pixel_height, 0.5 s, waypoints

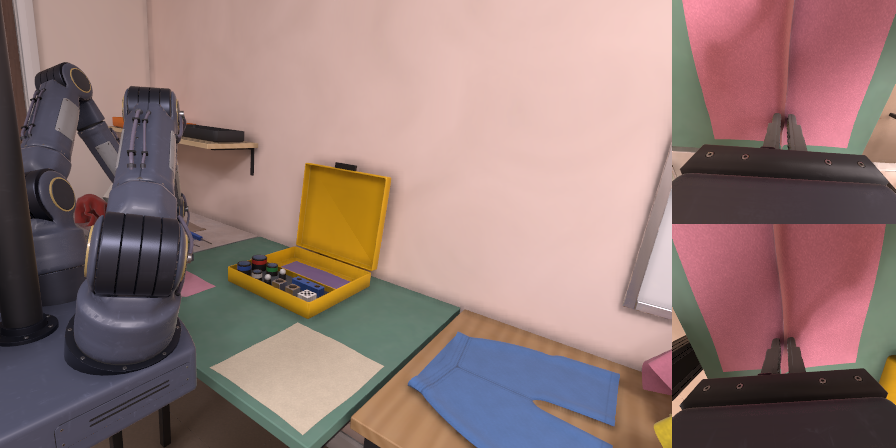R -408 489 978, 0 100 0, 61 0 79, 9. L -533 489 1077, 0 100 0, -62 0 -79, 9. Base. Camera 502, 2 27 96, 100 -8 0

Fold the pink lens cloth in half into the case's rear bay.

R171289009500500500492 L141271010500500500495 B500500500
